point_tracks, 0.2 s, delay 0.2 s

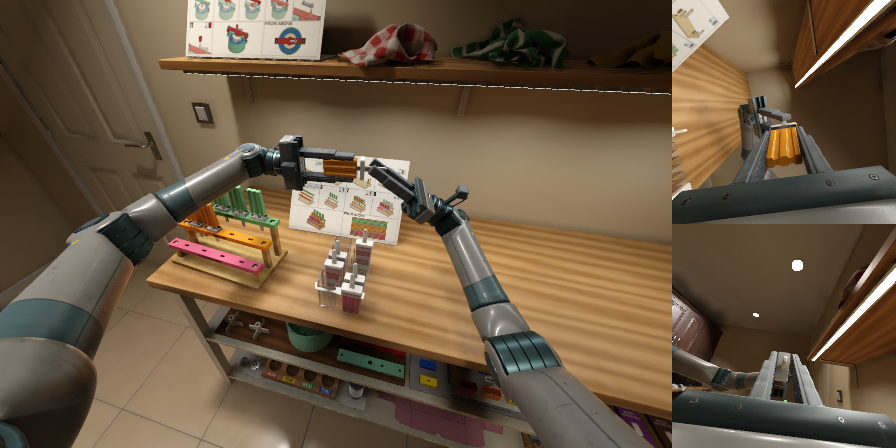R 94 -133 613, -82 -51 -26, 15 -63 76, 26. L 31 -136 624, 98 11 -17, -2 -78 -62, 46. Base. Head 14 37. Camera 1490, 0 -80 -61
0: (411.7, 194.3, 0.644)
1: (373.9, 171.9, 0.596)
2: (374.6, 163.0, 0.631)
10: (300.8, 163.4, 0.645)
11: (348.1, 154.1, 0.604)
12: (347.8, 178.9, 0.645)
base: (0.000, 0.000, 0.000)
head: (0.250, 0.645)

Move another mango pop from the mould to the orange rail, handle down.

0: (421.2, 195.4, 0.639)
1: (383.3, 173.4, 0.593)
2: (383.4, 164.5, 0.628)
10: (289.9, 161.9, 0.649)
11: (336.7, 155.6, 0.611)
12: (336.0, 178.7, 0.650)
head: (0.250, 0.647)
